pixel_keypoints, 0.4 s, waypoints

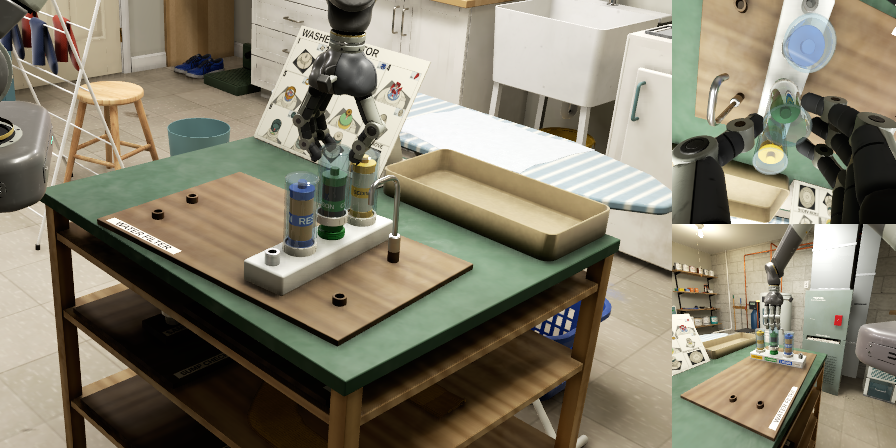R 4 -133 1585, -8 91 42, -90 -24 35, 52, tips 0 -34 175, 30 27 177, 0 41 179, -30 27 177. Base. Camera 754, 5 -91 -41

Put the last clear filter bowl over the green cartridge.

R506304505516407507486397503t500516496i500496499m500478496r500497499 B500500500
